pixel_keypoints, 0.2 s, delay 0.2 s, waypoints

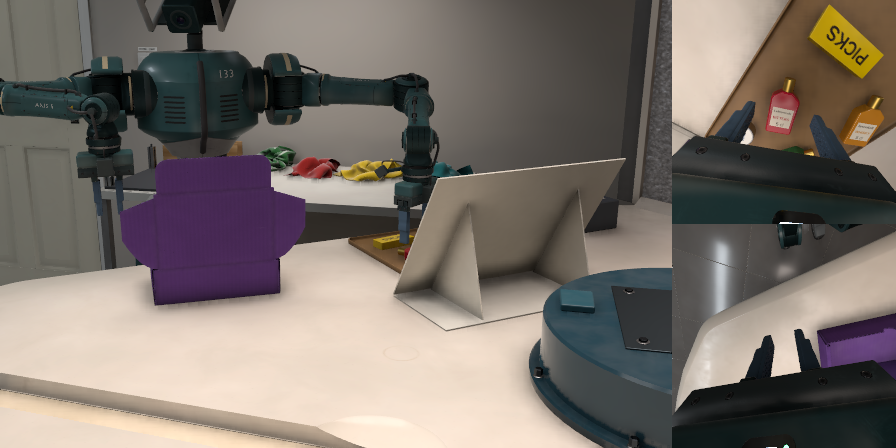R -474 -32 1625, 1 96 27, 97 -8 24, 30. L 176 21 1715, 0 96 27, 62 -21 75, 78. Base. Camera 542, -1 -96 -27

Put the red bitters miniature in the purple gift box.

R270392500 L580462506591533506568548506 B500500500
